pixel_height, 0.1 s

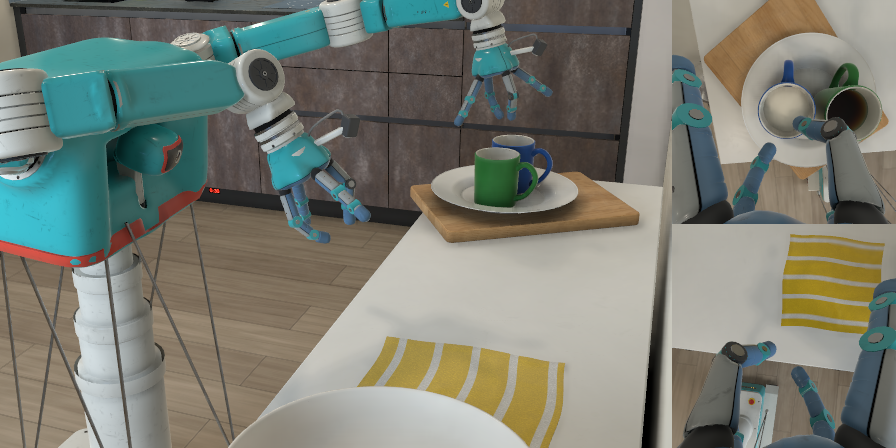R -10 409 1011, 48 87 -12, -76 35 -54, 27, tips 0 -20 123, 96 0 109, 0 20 124, -92 0 112. L 306 398 1526, 23 97 -12, 30 -19 -94, 29, tips 0 21 124, 96 0 109, 0 -21 124, -95 0 110. Camera 572, -1 37 93, 100 2 0

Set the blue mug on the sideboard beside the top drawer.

R334224164500500500499t500500500i500500500m500500500r496500496 L504112174500500500571t500541502i482500512m500458502r517500511
